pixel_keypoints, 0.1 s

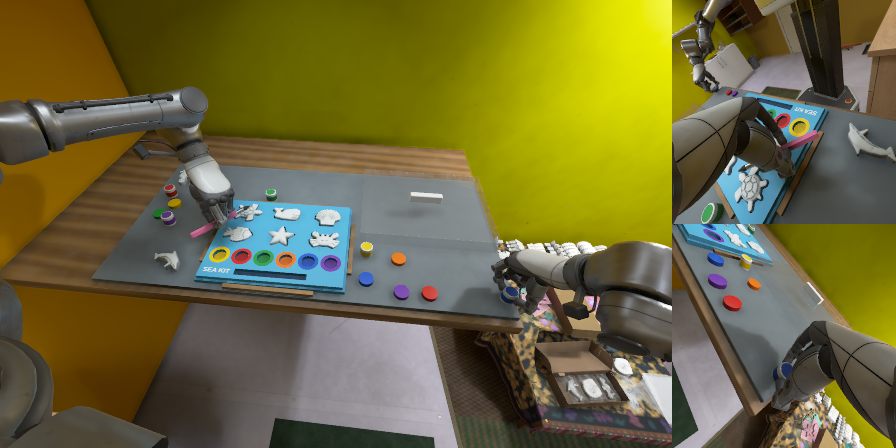R 351 145 629, 0 70 71, -41 -65 64, 12, tips 16 31 122, 18 70 123, 7 48 68, -11 47 60. L -278 -1 710, -10 77 64, -76 -47 45, 0, tips 18 -40 122, 19 -63 124, 7 -48 68, -11 -46 61. Base. Head 15 46. Camera 574, 0 -70 -71

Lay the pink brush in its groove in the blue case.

R698550501675611507667599495t500507498i501493497m500500500r500500500 L386449457389510468393521457t500492497i501507497m500500500r500500500 B500500500
